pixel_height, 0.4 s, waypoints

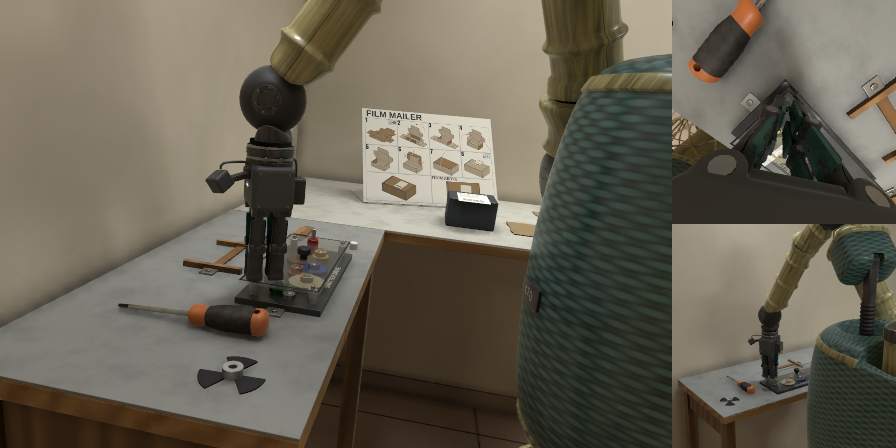R -81 243 667, 0 100 0, -32 0 95, 8. Base. Camera 293, 2 25 97, 100 -9 0

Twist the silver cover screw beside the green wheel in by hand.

R262264050500483500510 B500500500
